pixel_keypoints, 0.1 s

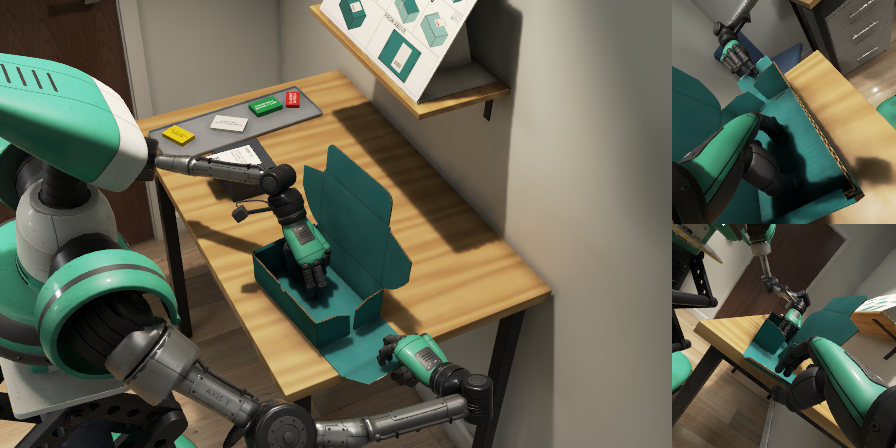R 100 260 1544, -33 32 89, -48 -87 14, 20, tips 16 28 124, 24 62 126, 6 64 125, -10 40 66, -21 40 59. L -67 121 1729, -1 75 67, -58 -55 60, 54, tips 15 -12 124, 24 -82 125, 6 -81 125, -10 -41 65, -21 -39 59. Base. Camera 1255, 2 -75 -66

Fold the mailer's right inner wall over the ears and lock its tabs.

R582693501559722501550700500t499503500i500493499m500495500r500500500l500500500 L465529505456577504475607507t500499500i500501500m500500500r500500500l500500500 B500500500
